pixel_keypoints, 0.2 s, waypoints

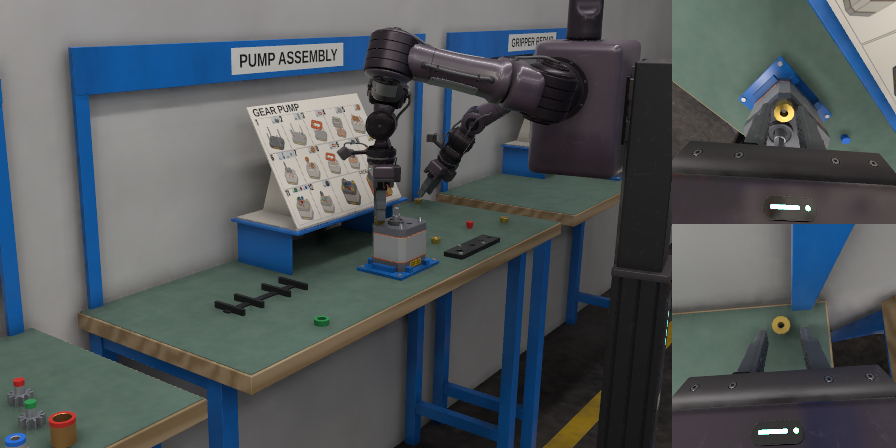R 279 -102 2544, -45 71 54, 60 -20 77, 39. L 101 -24 1894, -1 97 25, -8 -25 97, 30. Base. Camera 1444, 1 -97 -26

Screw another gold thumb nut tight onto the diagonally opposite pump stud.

R608407500 L543407500536480498549486502 B500500500
